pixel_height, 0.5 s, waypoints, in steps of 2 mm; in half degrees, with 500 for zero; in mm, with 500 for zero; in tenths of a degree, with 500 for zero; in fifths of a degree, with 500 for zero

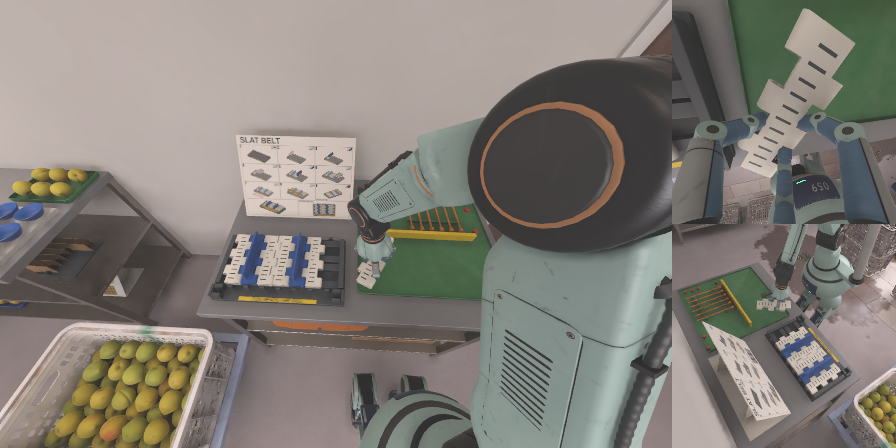R 121 604 314, 19 98 -1, 80 -16 -57, 36, tips 0 -30 147, 21 12 145, -21 13 145. Base. Head 2 53. Camera 1498, 0 79 61, 100 0 0

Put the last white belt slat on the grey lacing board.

R338259440485441491485t500519493i489485493m508487495 B500500500
